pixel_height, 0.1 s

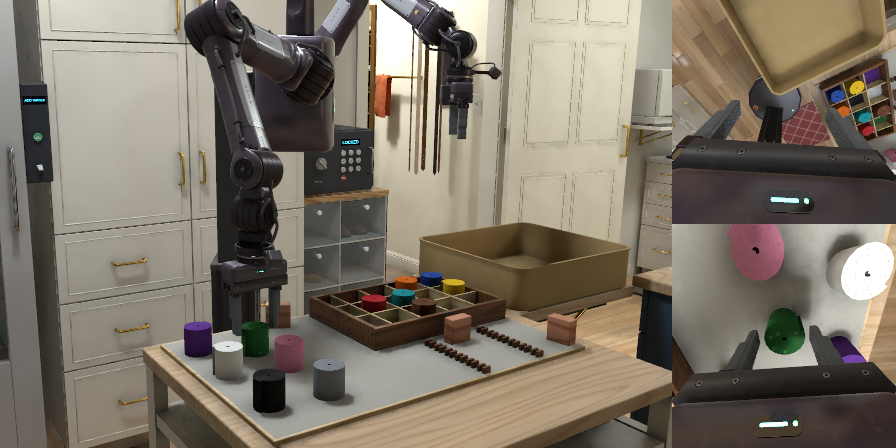R -142 459 1275, 0 100 0, -83 0 -56, 64. L 300 150 1818, 0 100 0, 2 0 -100, 110. Base. Camera 523, 0 21 98, 100 -1 0

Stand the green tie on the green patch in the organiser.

R254324064500500500482 L456131373500500500500 B500500500
